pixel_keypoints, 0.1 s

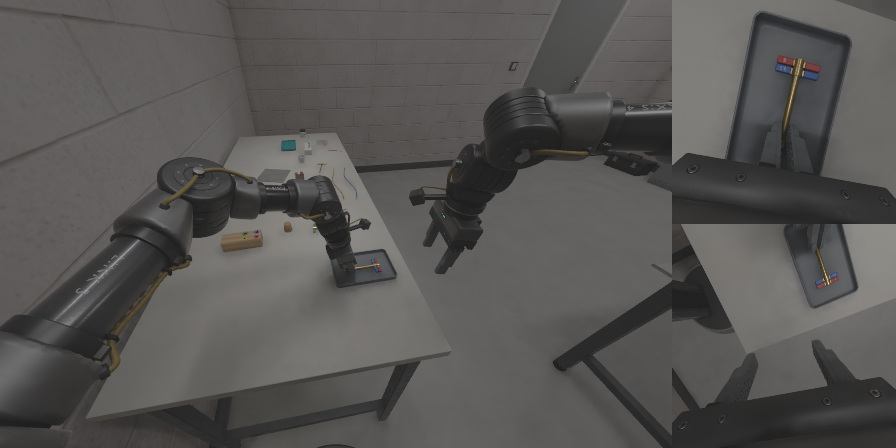R 222 69 504, -12 78 62, -1 -63 78, 72. L 47 135 693, 30 71 63, 19 61 -77, 9. Base. Camera 1376, 0 -78 -62

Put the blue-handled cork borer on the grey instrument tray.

R621480500 L503525500516572491512555510 B500500500
